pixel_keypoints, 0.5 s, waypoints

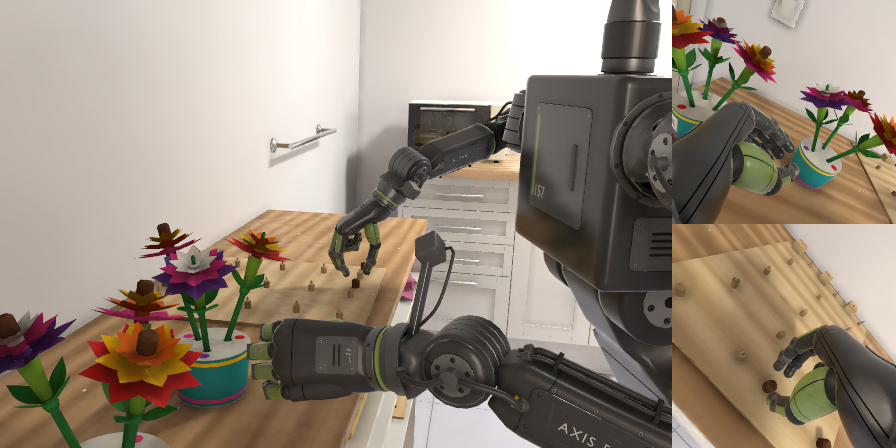R 39 87 1237, 0 97 22, -99 2 -10, 25, tips 15 27 124, 24 67 125, 6 67 125, -10 40 66, -22 39 60. L -55 130 693, -36 19 91, 93 10 35, 11, tips 15 -34 124, 21 -60 125, 4 -60 125, -12 -60 122, -28 -62 109. Base. Camera 419, 1 -97 -23

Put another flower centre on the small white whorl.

R520491504531579504506580504t500500500i500500500m500500500r500500500l500500500 L487672500460675499437674501t500500500i500500500m500500500r500500500l500500500 B500500500
